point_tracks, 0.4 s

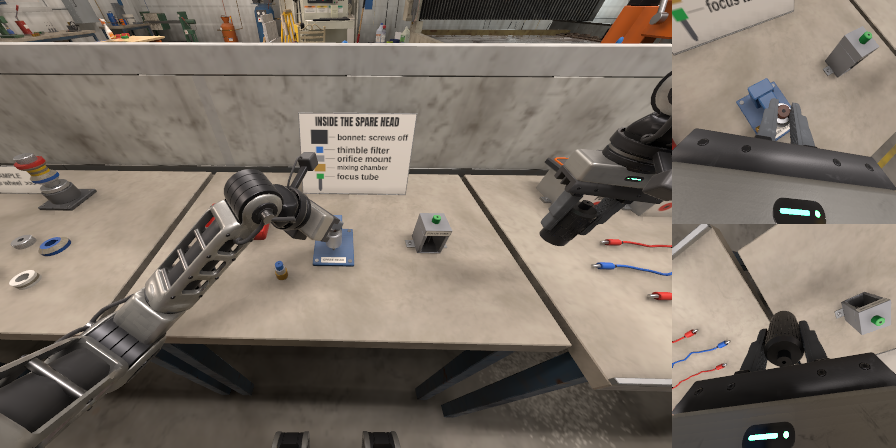R 397 0 385, 0 71 71, -97 -17 18, 41. L -6 -4 479, 50 14 86, 71 50 -50, 17. Base. Head 0 45. Camera 454, 0 -71 -71
0: (630.7, 159.5, 0.300)
1: (586.5, 226.0, 0.380)
2: (545.5, 219.8, 0.391)
10: (295.7, 210.2, 0.377)
11: (338.1, 225.4, 0.470)
12: (326.0, 216.9, 0.489)
base: (0.000, 0.000, 0.000)
head: (-0.002, 0.783)

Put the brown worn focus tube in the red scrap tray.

0: (631.2, 159.0, 0.300)
1: (583.3, 225.1, 0.380)
2: (549.2, 220.0, 0.389)
10: (291.4, 184.8, 0.341)
11: (335.2, 204.8, 0.438)
12: (328.1, 200.2, 0.448)
